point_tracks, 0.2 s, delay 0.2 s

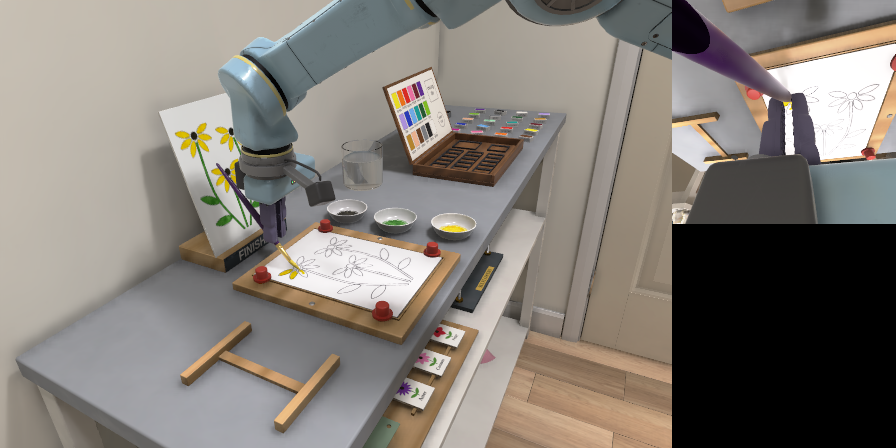R -84 10 645, 0 88 48, 50 -41 76, 7. Camera 355, -5 -90 -44
0: (266.0, 144.5, 0.587)
1: (265.7, 234.8, 0.635)
2: (278.0, 226.1, 0.655)

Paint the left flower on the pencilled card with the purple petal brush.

0: (269.9, 146.8, 0.574)
1: (270.8, 237.6, 0.624)
2: (280.0, 231.0, 0.639)
